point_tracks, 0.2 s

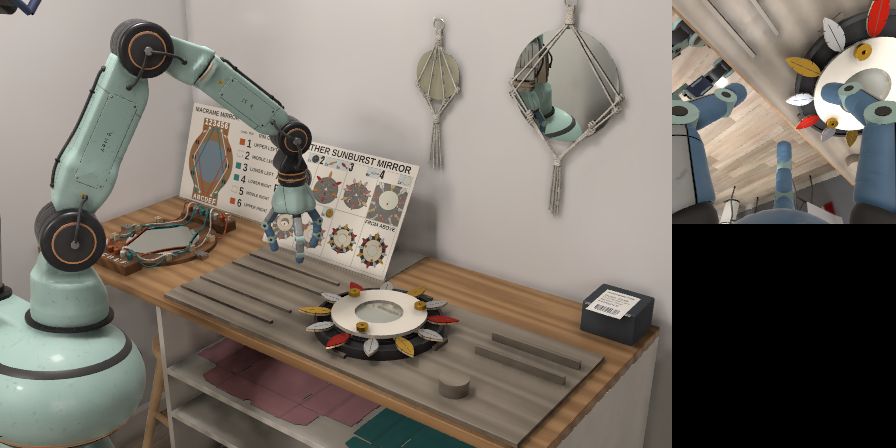R -87 51 1847, 3 93 38, 95 9 -30, 80, tips 0 -48 146, 42 24 147, -42 24 147. Base. Camera 950, -2 -92 -38
0: (292.2, 194.7, 1.802)
1: (273.2, 244.4, 1.862)
2: (316.6, 249.2, 1.832)
3: (0.000, -0.048, 0.146)
4: (0.042, 0.024, 0.147)
5: (-0.042, 0.024, 0.147)
base: (0.000, 0.000, 0.000)

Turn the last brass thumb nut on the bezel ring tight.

0: (288.3, 193.2, 1.796)
1: (268.6, 243.2, 1.856)
2: (312.6, 248.1, 1.827)
5: (-0.042, 0.025, 0.147)
